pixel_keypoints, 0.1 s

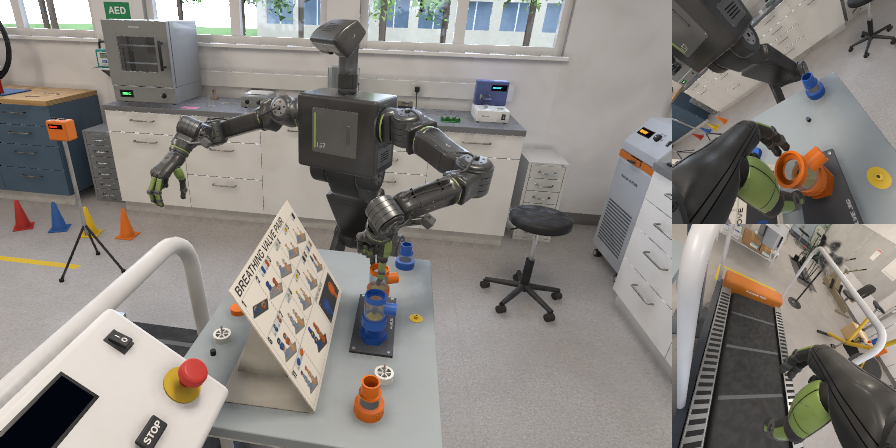R -502 -78 1333, -1 92 40, -62 31 -72, 64, tips 15 7 124, 24 86 126, 6 86 125, -10 41 66, -22 39 59. L 106 110 1096, -2 90 43, 7 43 -90, 57, tips 15 -11 125, 24 -82 126, 6 -82 126, -10 -41 62, -22 -39 55. Base. Camera 692, 3 -90 -43

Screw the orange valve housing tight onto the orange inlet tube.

R330403500347455498324465503t500500500i500500500m500500500r500500500l500500500 L544499500544578497539551503t500500500i500499500m500500500r500501503l501500503 B500500500
